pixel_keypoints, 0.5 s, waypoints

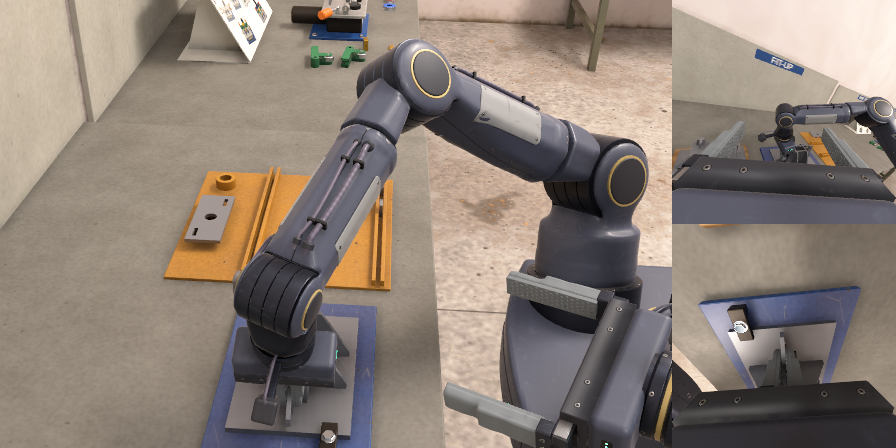R -55 206 965, 1 61 79, -100 -5 5, 6. L 124 91 631, -84 -24 48, 51 -66 56, 110. Base. Camera 736, 2 -84 -54

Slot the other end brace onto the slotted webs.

R448686502471758501437755502 L811747500686584500620765500 B500500500
